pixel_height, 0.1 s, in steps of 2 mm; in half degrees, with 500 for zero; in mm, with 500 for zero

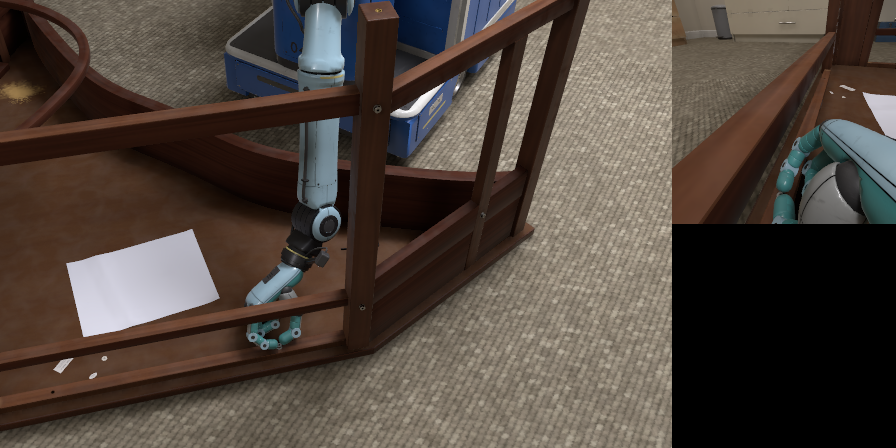R -85 1245 858, 18 82 -54, -95 1 -30, 0, tips 19 44 128, 25 65 130, 8 53 76, -11 49 68, -26 48 62. Camera 1287, 2 72 69, 100 -2 0

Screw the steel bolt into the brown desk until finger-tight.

R277346021501535502500t503512494i500489493m500500500r499501498l500500500
